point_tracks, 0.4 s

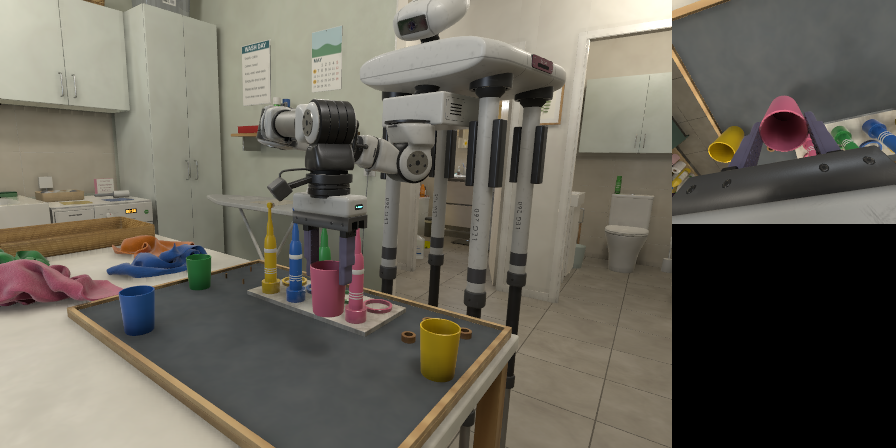R -11 74 606, -1 98 17, -77 -12 63, 57. Base. Camera 333, 2 -98 -17
0: (328.0, 193.7, 0.585)
1: (347.0, 275.9, 0.581)
2: (309.7, 266.3, 0.630)
base: (0.000, 0.000, 0.000)

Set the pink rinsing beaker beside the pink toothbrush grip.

0: (375.8, 167.5, 0.624)
1: (393.0, 244.3, 0.621)
2: (356.0, 237.7, 0.668)
